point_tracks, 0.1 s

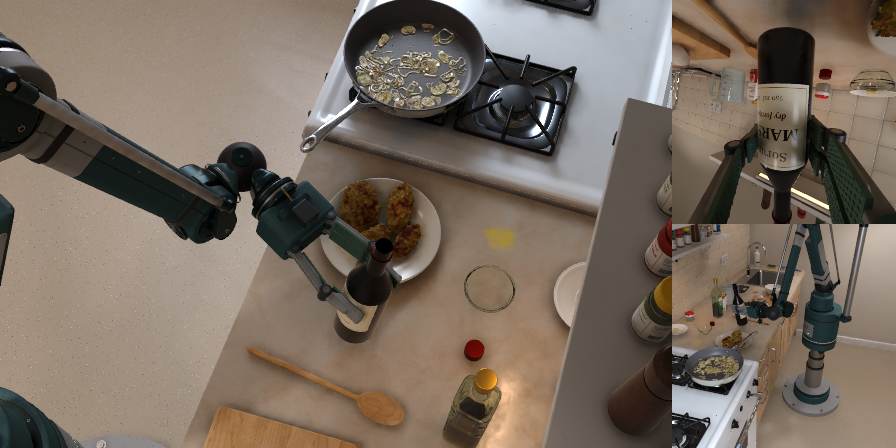R 53 113 1388, 70 69 -19, 69 -57 45, 72. Camera 2349, -2 -46 -89
0: (316.3, 241.3, 1.411)
1: (348.4, 310.4, 1.367)
2: (386.6, 275.7, 1.409)

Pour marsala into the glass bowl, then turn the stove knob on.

0: (328.8, 242.4, 1.401)
1: (369.9, 307.3, 1.364)
2: (398.2, 275.5, 1.411)
